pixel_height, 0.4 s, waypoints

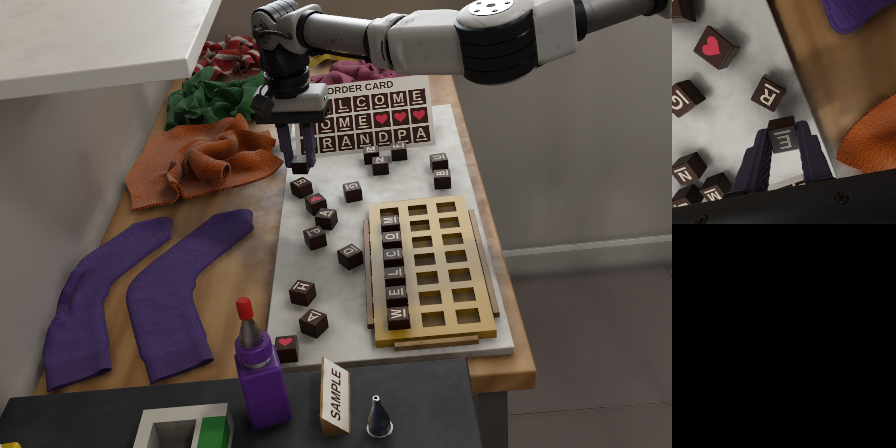R -136 615 1170, -1 100 -1, -98 0 19, 25. Camera 671, -7 54 84, 99 12 0

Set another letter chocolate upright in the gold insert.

R328161073501425500497
